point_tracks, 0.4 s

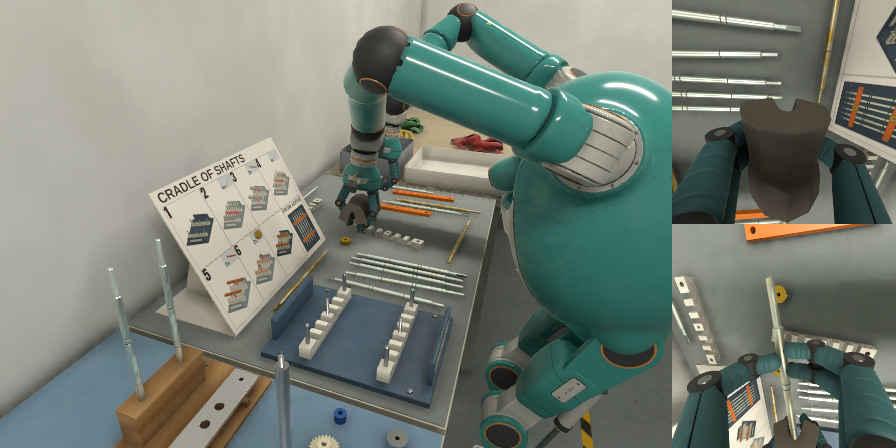R 105 -98 1192, -17 87 46, 91 32 -28, 2, tips 0 -11 129, 12 7 130, -12 9 130. L 49 -7 1060, -9 88 46, -92 -25 30, 13, tips 0 16 146, 12 -14 147, -12 -13 147. Base. Camera 554, 1 -90 -43
0: (384.0, 144.0, 1.137)
1: (370.3, 185.3, 1.195)
2: (378.1, 187.8, 1.189)
3: (0.000, -0.011, 0.129)
4: (0.012, 0.007, 0.130)
5: (-0.012, 0.009, 0.130)
10: (361.1, 173.2, 1.004)
11: (348.9, 218.5, 1.065)
12: (361.7, 221.8, 1.055)
13: (0.000, 0.016, 0.146)
14: (0.012, -0.014, 0.147)
15: (-0.012, -0.013, 0.147)
base: (0.000, 0.000, 0.000)

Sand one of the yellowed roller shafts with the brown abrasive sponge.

0: (377.5, 142.9, 1.144)
1: (371.2, 186.3, 1.196)
2: (378.2, 187.4, 1.189)
3: (0.000, 0.005, 0.117)
4: (0.012, -0.005, 0.123)
5: (-0.012, -0.008, 0.117)
10: (374.2, 168.0, 1.046)
11: (357.0, 209.6, 1.108)
12: (364.3, 212.7, 1.103)
13: (0.000, 0.013, 0.145)
14: (0.012, -0.012, 0.146)
15: (-0.012, -0.011, 0.146)
